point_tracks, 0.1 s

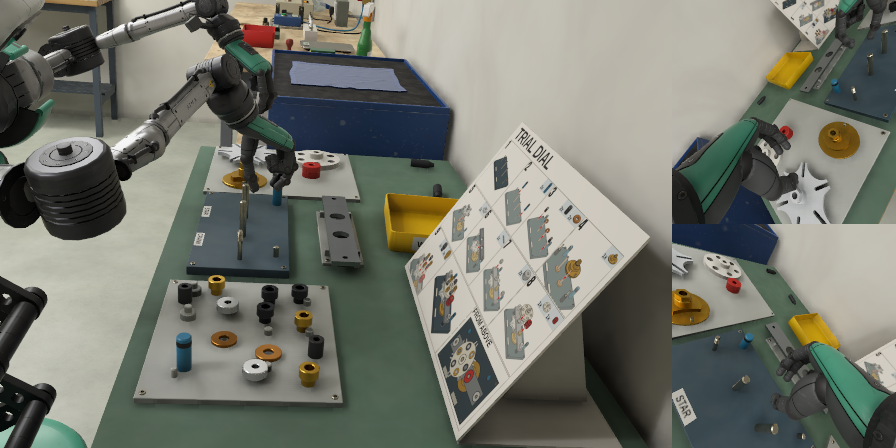R -122 -71 1173, -9 90 42, 85 -15 51, 25, tips 15 27 125, 24 67 125, 7 67 125, -10 40 65, -22 40 58. L -186 -253 1459, -9 91 40, -93 -22 31, 35, tips 15 -21 124, 23 -72 125, 6 -72 125, -10 -40 66, -22 -39 60. Base. Camera 505, 9 -91 -40
0: (267.9, 114.7, 1.123)
1: (252.8, 183.6, 1.162)
2: (276.3, 180.5, 1.184)
3: (0.015, 0.027, 0.125)
4: (0.024, 0.067, 0.125)
5: (0.007, 0.067, 0.125)
6: (-0.010, 0.040, 0.065)
7: (-0.022, 0.040, 0.058)
10: (250.5, 48.8, 1.411)
11: (237.1, 103.2, 1.467)
12: (259.9, 107.6, 1.450)
13: (0.015, -0.021, 0.124)
14: (0.023, -0.072, 0.125)
15: (0.006, -0.072, 0.125)
16: (-0.010, -0.040, 0.066)
17: (-0.022, -0.039, 0.060)
base: (0.000, 0.000, 0.000)

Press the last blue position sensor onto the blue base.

0: (260.6, 122.0, 1.073)
1: (244.5, 193.7, 1.111)
2: (269.3, 190.4, 1.134)
4: (0.024, 0.066, 0.125)
5: (0.006, 0.067, 0.125)
6: (-0.010, 0.041, 0.065)
7: (-0.021, 0.039, 0.060)
10: (250.5, 48.8, 1.411)
11: (237.0, 103.2, 1.468)
12: (260.0, 107.5, 1.451)
14: (0.024, -0.072, 0.125)
17: (-0.021, -0.039, 0.060)
